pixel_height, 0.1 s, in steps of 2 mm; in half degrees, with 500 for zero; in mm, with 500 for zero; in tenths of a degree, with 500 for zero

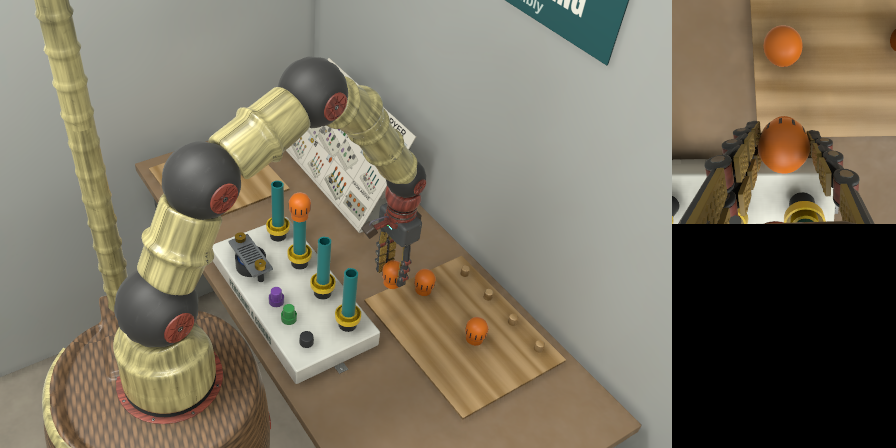R 180 1262 1188, 0 100 0, 55 0 -84, 48. Base. Camera 2144, 3 69 73, 100 -4 0

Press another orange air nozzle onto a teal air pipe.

R390256468499500501493 B500500500
